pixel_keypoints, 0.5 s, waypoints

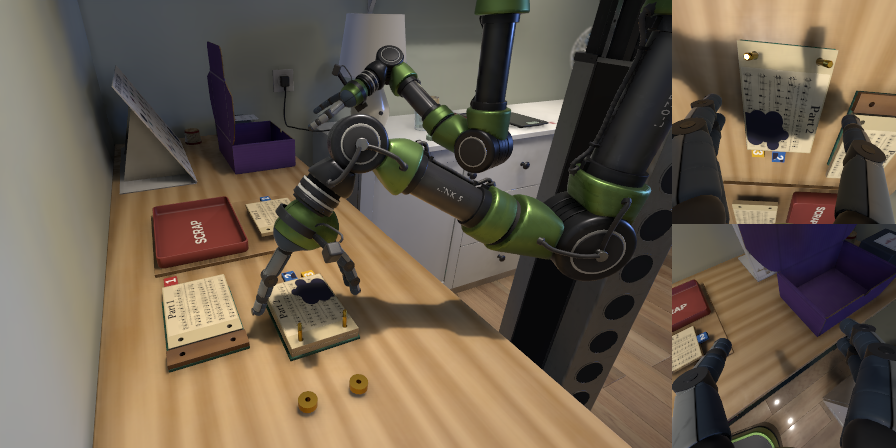R -50 -283 1061, -82 47 34, 10 -48 87, 120, tips 0 -69 146, 12 68 147, -12 68 147. L -43 104 594, -2 88 47, -91 18 -37, 126, tips 0 76 146, 12 -74 147, -12 -74 147. Base. Camera 423, 2 -88 -47

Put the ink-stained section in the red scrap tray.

R517304500477353497484333503t500500500i500500500m500500500 L471518520429637522512603514t500488500i500512500m500512500
